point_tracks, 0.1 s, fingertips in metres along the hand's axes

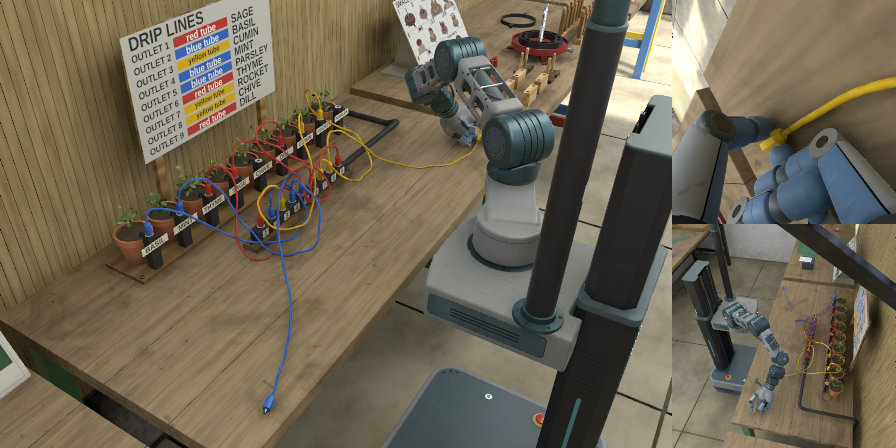R 420 -259 1931, 59 42 69, -77 7 63, 5, tips 0 -27 160, -17 0 122, 0 -3 145, 23 0 94. Base. Camera 916, -1 -82 -58
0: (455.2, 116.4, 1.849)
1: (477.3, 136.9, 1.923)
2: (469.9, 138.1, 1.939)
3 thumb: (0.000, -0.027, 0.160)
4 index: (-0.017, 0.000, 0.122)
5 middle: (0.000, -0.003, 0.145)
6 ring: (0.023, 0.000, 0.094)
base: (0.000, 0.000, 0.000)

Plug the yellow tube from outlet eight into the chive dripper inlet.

0: (455.2, 115.2, 1.847)
1: (476.4, 136.0, 1.923)
2: (470.4, 137.0, 1.936)
3 thumb: (0.000, -0.006, 0.150)
4 index: (-0.024, 0.000, 0.113)
5 middle: (0.000, -0.013, 0.137)
6 ring: (0.024, 0.000, 0.098)
